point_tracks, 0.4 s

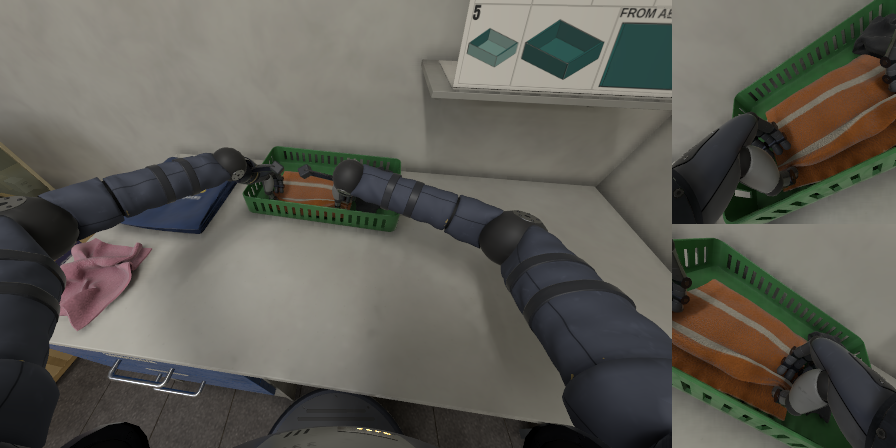R 7 -66 724, -12 60 79, 16 -77 61, 17, tips 15 33 124, 21 66 125, 4 65 125, -12 61 122, -28 62 109. L -182 -92 744, 13 62 77, -16 78 -61, 27, tips 15 -26 124, 21 -67 125, 4 -67 125, -12 -68 122, -28 -69 109. Base. Head 0 49. Camera 923, 0 -66 -75
0: (343.4, 170.5, 0.629)
1: (336.4, 205.7, 0.712)
2: (338.3, 196.8, 0.735)
3: (0.015, 0.033, 0.124)
4: (0.021, 0.066, 0.125)
5: (0.004, 0.065, 0.125)
6: (-0.012, 0.061, 0.122)
7: (-0.028, 0.062, 0.109)
10: (262.4, 161.7, 0.652)
11: (274.2, 198.8, 0.730)
12: (278.7, 188.2, 0.758)
13: (0.015, -0.026, 0.124)
14: (0.021, -0.067, 0.125)
15: (0.004, -0.067, 0.125)
16: (-0.012, -0.068, 0.122)
17: (-0.028, -0.069, 0.109)
base: (0.000, 0.000, 0.000)
head: (0.001, 0.851)

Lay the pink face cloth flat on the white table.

0: (343.2, 161.3, 0.602)
1: (335.6, 201.1, 0.678)
2: (338.1, 190.6, 0.708)
3: (0.015, 0.026, 0.125)
4: (0.021, 0.067, 0.126)
5: (0.004, 0.068, 0.126)
6: (-0.012, 0.068, 0.122)
7: (-0.028, 0.070, 0.109)
10: (259.4, 152.6, 0.625)
11: (271.0, 193.3, 0.699)
12: (276.0, 183.1, 0.729)
16: (-0.013, -0.068, 0.122)
